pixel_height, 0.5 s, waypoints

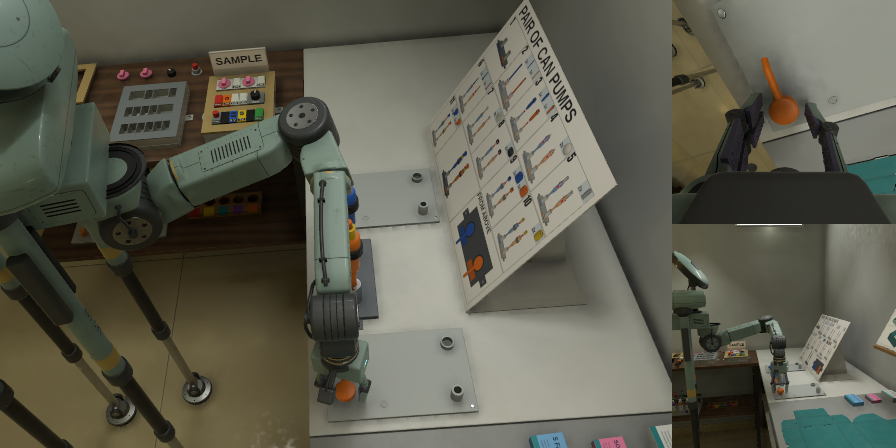R -54 1011 462, 0 100 0, 95 0 -30, 54. Base. Camera 1053, -5 77 64, 100 7 0

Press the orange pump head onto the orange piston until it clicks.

R344387042500501500466 B500500500
